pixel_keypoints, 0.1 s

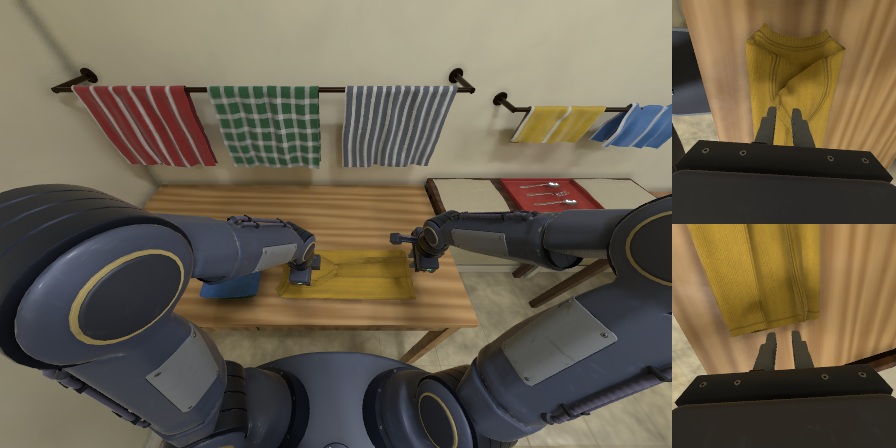R 233 110 677, 0 44 90, 5 -90 44, 20. L -84 138 650, 1 45 89, 6 -89 45, 20. Base. Head 0 49. Camera 1502, 0 -66 -75

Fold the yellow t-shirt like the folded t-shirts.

R593539484577570484578546490 L468536524476547521472570515 B500500500 E499500
